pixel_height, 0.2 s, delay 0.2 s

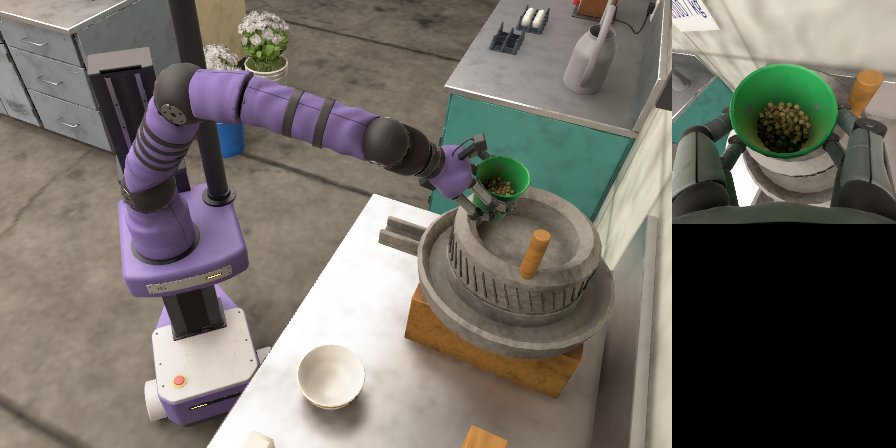R 292 602 697, 84 52 16, 5 22 -97, 69, tips 18 -42 146, 18 43 146, -18 39 147, -18 -40 146. Camera 1018, 1 70 71, 100 -1 0

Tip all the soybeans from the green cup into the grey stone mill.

R518172396522485505485t500511499i500482498m500482497r500518497
